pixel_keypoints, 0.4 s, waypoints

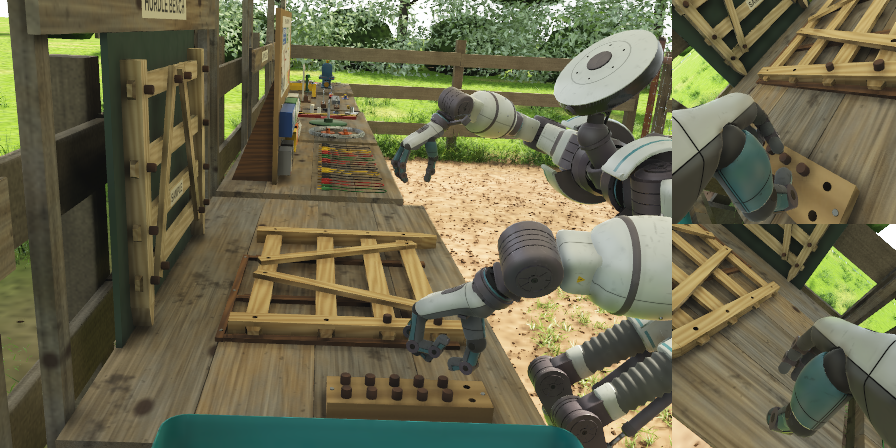R 245 -147 2014, -4 96 29, -98 2 -20, 52, tips 21 22 153, 30 94 155, 5 94 155. L 166 229 1052, -8 95 30, 84 23 -49, 12, tips 24 -35 133, 26 -81 135, 9 -54 92. Base. Camera 588, 5 -96 -29

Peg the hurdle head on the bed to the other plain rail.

R581370500588427500569428500t500500500i500500500m500500500 L620621472621732471599720474t500500500i500500500m500500500 B500500500
